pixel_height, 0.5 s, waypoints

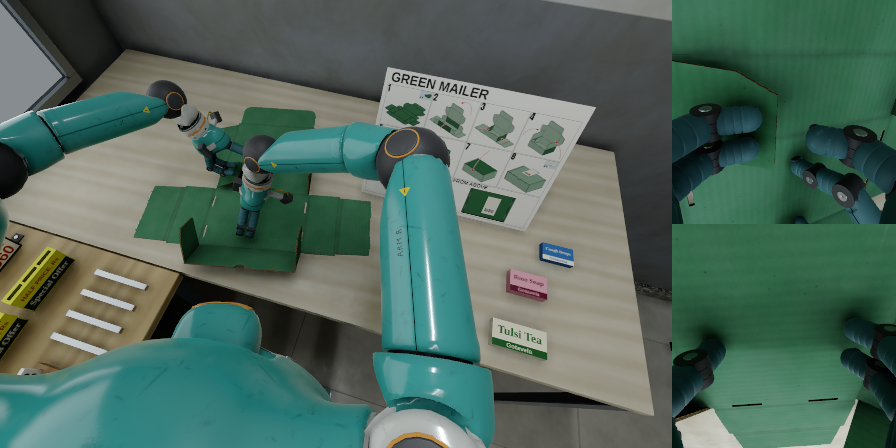R -206 685 389, -32 95 -2, -6 -4 -100, 81, tips 0 -50 146, 12 49 146, -12 48 147. L -237 661 511, 41 91 -3, 91 -41 -7, 27, tips 0 22 129, 12 -21 130, -12 -23 132. Base. Camera 706, 1 88 47, 100 -1 0

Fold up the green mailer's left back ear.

R250218008500499499506t500499500i500509501m500500500 L248175018502499518499t500500500i500500500m500502499 B500500500
